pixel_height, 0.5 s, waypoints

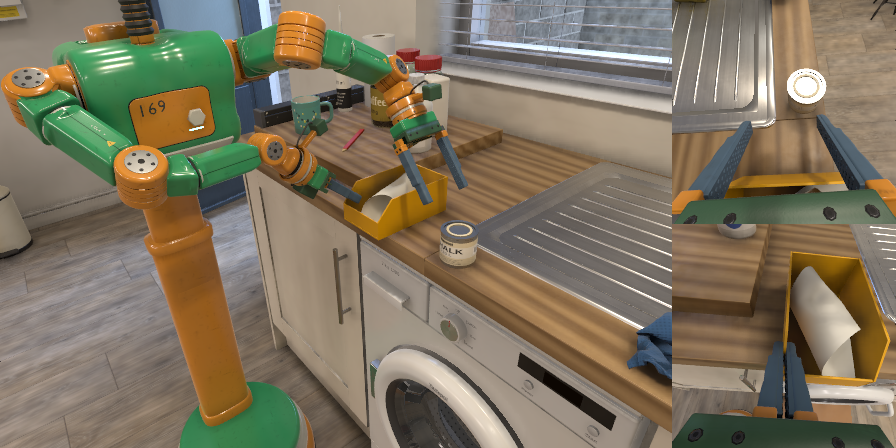R 6 412 827, 62 65 44, 57 0 -82, 2. L 166 362 730, 36 79 -50, -81 0 -59, 80. Camera 457, -3 50 87, 100 7 0

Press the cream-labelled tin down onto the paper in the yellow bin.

R352195044500500500498 L454220067500524500500
